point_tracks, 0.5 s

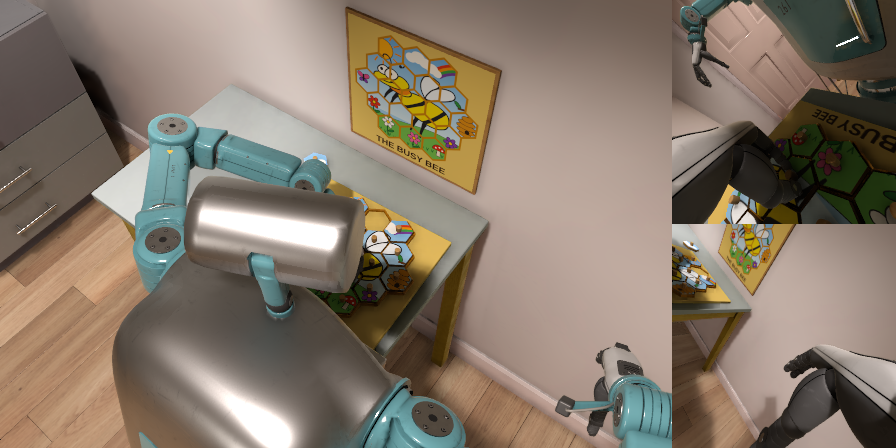R 406 260 918, 5 59 80, 39 -75 53, 96, tips 15 -12 123, 21 106 124, 4 106 125. L 21 101 1250, 5 60 80, -68 -57 47, 10, tips 15 -29 125, 16 -63 125, 6 -45 64. Base. Camera 1104, -5 -60 -80
0: (624.8, 359.9, 0.821)
1: (592.4, 426.8, 0.887)
2: (604.2, 358.7, 0.948)
3: (0.015, -0.012, 0.123)
4: (0.021, 0.106, 0.124)
5: (0.004, 0.106, 0.125)
10: (342.7, 238.0, 1.154)
11: (340.2, 266.6, 1.257)
12: (350.2, 275.4, 1.243)
13: (0.015, -0.029, 0.125)
14: (0.016, -0.063, 0.125)
15: (0.006, -0.045, 0.064)
base: (0.000, 0.000, 0.000)

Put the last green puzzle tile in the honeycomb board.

10: (342.5, 236.0, 1.148)
11: (339.2, 264.2, 1.253)
12: (350.8, 274.3, 1.236)
13: (0.015, -0.027, 0.125)
14: (0.014, -0.070, 0.125)
15: (0.006, -0.044, 0.073)
